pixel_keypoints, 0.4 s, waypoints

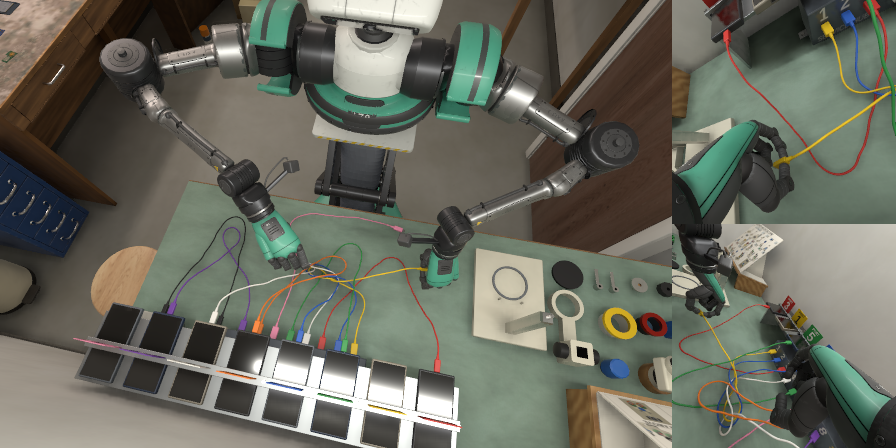R -86 75 767, 17 53 83, 53 66 -53, 12, tips 18 28 106, 18 66 108, 6 43 75, -10 40 66, -21 39 60. L 226 117 884, -7 4 100, -11 -99 4, 0, tips 18 -37 106, 21 -53 108, 6 -44 63, -10 -41 56, -22 -41 51. Base. Camera 909, 0 -42 -91

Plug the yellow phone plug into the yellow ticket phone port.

R477514540499546522502559524t500500501i500500500m500500498r500500500l500500499 L622576501599555498600566501t501490495i500511493m500500500r499498499l500500500 B500501500
